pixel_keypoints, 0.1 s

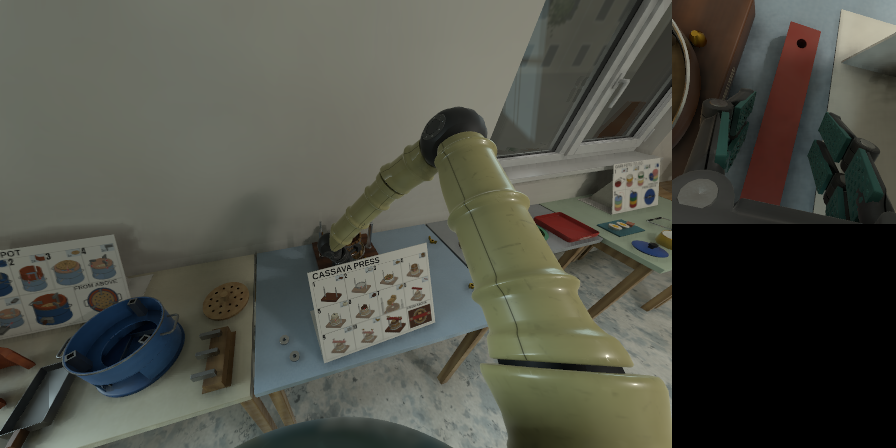R 92 212 921, 49 60 63, 26 58 -77, 64. Base. Camera 779, 0 -80 -60

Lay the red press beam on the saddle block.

R510557511519566510527589510 B500500500
